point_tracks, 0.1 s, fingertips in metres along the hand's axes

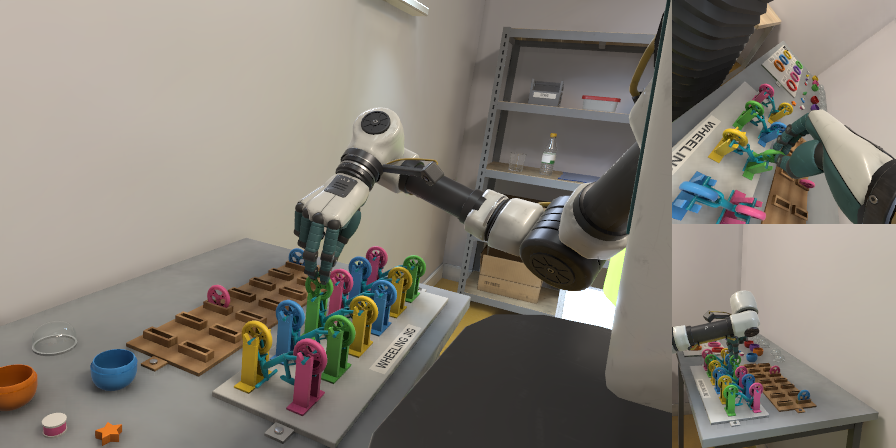R -19 66 711, -26 94 22, -44 9 -89, 1, tips 14 38 124, 24 53 125, 7 56 125, -10 43 56, -22 42 51. Base. Camera 359, 10 -96 -26
0: (344.0, 188.7, 0.684)
1: (324.9, 268.9, 0.720)
2: (317.8, 271.6, 0.701)
3 thumb: (0.014, 0.038, 0.124)
4 index: (0.024, 0.053, 0.125)
5 middle: (0.007, 0.056, 0.125)
6 ring: (-0.010, 0.043, 0.056)
7 little: (-0.022, 0.042, 0.051)
base: (0.000, 0.000, 0.000)

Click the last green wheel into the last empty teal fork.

0: (342.9, 201.0, 0.688)
1: (323.7, 280.3, 0.723)
2: (317.1, 283.0, 0.706)
3 thumb: (0.017, 0.060, 0.115)
4 index: (0.021, 0.042, 0.120)
5 middle: (0.006, 0.046, 0.120)
6 ring: (-0.010, 0.044, 0.055)
7 little: (-0.021, 0.042, 0.051)
